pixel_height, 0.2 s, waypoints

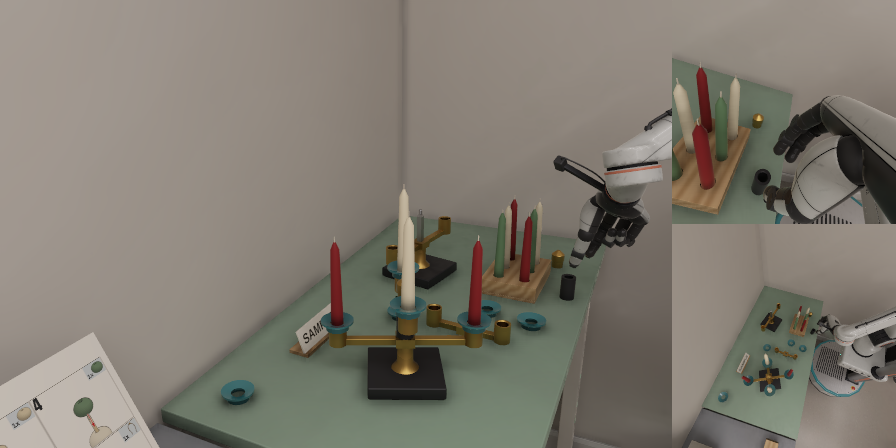R 495 512 1177, -23 95 22, 61 -4 79, 46, tips 21 33 177, 34 100 178, 9 101 178, -14 57 94, -30 55 84. Base. Camera 627, -1 34 94, 100 3 0

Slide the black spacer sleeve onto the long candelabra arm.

R578261091500506500500t501500501i500499500m500499499r500500500l500500500
